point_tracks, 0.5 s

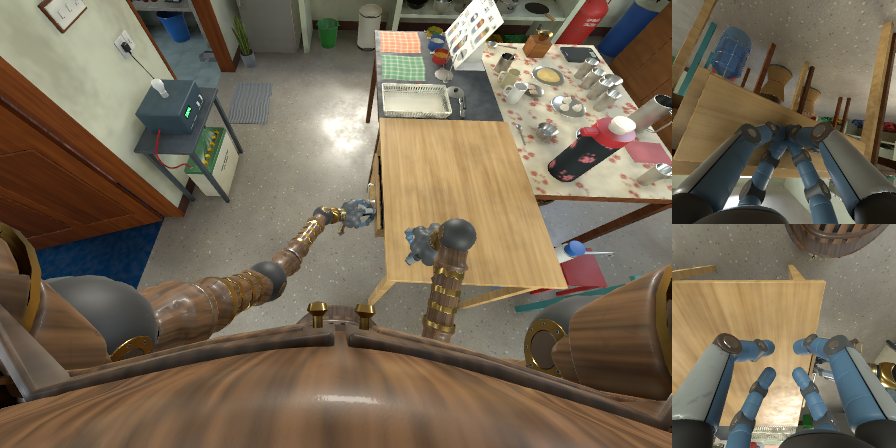R 291 87 860, 2 21 98, -67 -72 17, 44, tips 0 -32 178, 32 0 179, 0 31 178, -31 0 179. L 171 -55 1176, 80 -8 59, -58 15 80, 1, tips 0 13 179, 10 1 178, -3 -8 176, -13 3 179. Base. Camera 1077, 0 -44 -90
0: (430.7, 243.2, 0.743)
1: (424.9, 254.5, 0.855)
2: (411.6, 241.0, 0.865)
3: (0.000, -0.032, 0.178)
4: (0.032, 0.000, 0.179)
5: (0.000, 0.031, 0.178)
6: (-0.031, 0.000, 0.179)
10: (351.7, 212.9, 1.105)
11: (369.2, 211.8, 1.185)
12: (372.3, 211.0, 1.168)
13: (0.000, 0.013, 0.179)
14: (0.010, 0.001, 0.178)
15: (-0.003, -0.008, 0.176)
16: (-0.013, 0.003, 0.179)
base: (0.000, 0.000, 0.000)

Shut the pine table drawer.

0: (430.7, 243.2, 0.743)
1: (425.0, 254.5, 0.855)
2: (411.6, 241.0, 0.866)
4: (0.031, 0.000, 0.179)
5: (0.000, 0.032, 0.179)
6: (-0.032, 0.000, 0.178)
10: (356.2, 213.1, 1.105)
11: (373.6, 212.1, 1.184)
12: (376.6, 211.3, 1.168)
13: (0.000, 0.008, 0.176)
14: (0.007, -0.005, 0.177)
15: (-0.004, -0.010, 0.176)
16: (-0.008, 0.003, 0.177)
